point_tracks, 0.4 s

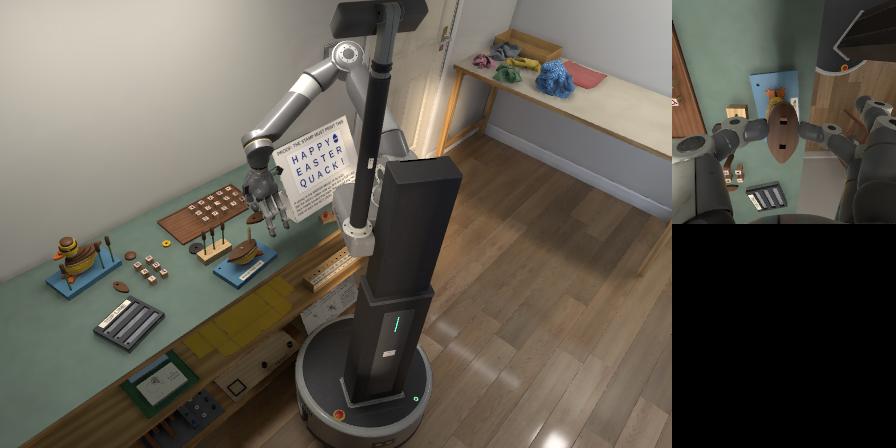R -256 -33 1762, -5 76 65, 72 48 -50, 32, tips 0 -29 159, 30 95 176, 0 26 160, -30 95 176. Base. Camera 2202, 8 -74 -67
0: (258.7, 185.1, 1.684)
1: (255.3, 209.8, 1.775)
2: (265.1, 216.9, 1.749)
3: (0.000, -0.029, 0.159)
4: (0.030, 0.095, 0.176)
5: (0.000, 0.026, 0.160)
6: (-0.030, 0.095, 0.176)
base: (0.000, 0.000, 0.000)

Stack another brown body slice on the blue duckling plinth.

0: (245.2, 193.5, 1.670)
1: (243.1, 219.1, 1.756)
2: (250.9, 223.8, 1.740)
3: (0.000, -0.015, 0.152)
5: (0.000, 0.005, 0.150)
6: (-0.030, 0.094, 0.176)
